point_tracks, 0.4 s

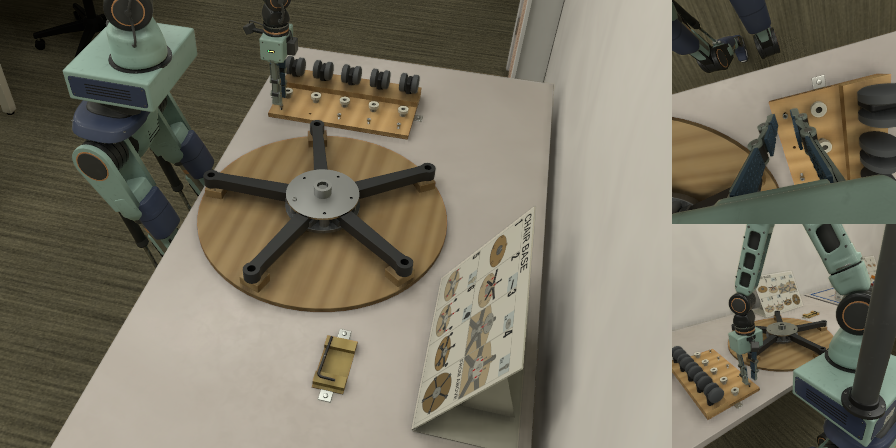R -150 -344 1871, -2 72 69, 24 -67 70, 26. Base. Camera 1116, 1 -71 -70
0: (276.4, 52.3, 1.788)
1: (275.7, 97.3, 1.855)
2: (280.7, 87.9, 1.887)
base: (0.000, 0.000, 0.000)

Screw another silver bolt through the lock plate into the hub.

0: (276.9, 53.7, 1.790)
1: (276.1, 98.5, 1.857)
2: (281.2, 89.1, 1.889)
